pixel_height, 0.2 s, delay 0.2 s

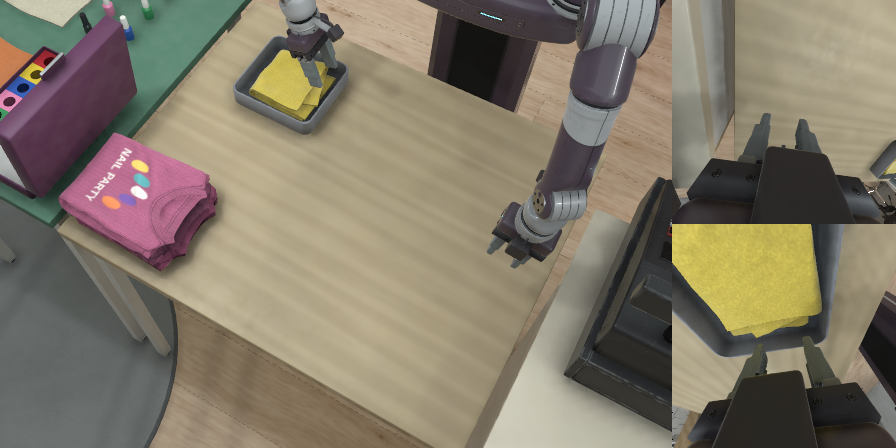R -31 1224 1043, 26 95 -17, 50 1 86, 53. L 299 1159 576, -15 98 9, -86 -18 48, 38. Base. Camera 1300, 0 88 48, 100 0 0

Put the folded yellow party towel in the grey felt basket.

R322074065498501502500 L505251141500500500500 B500500500
